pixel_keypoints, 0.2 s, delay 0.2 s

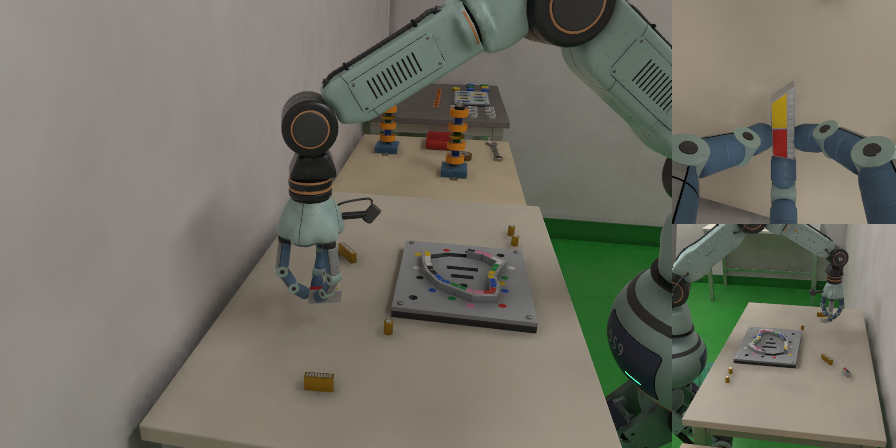R -35 98 818, 0 92 40, -30 38 -87, 12, tips 0 -16 145, 12 7 145, -10 5 145. Base. Camera 484, 0 -92 -40

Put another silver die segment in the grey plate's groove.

R511462555517565540507571563t500509496i489492493m509495495 B500500500
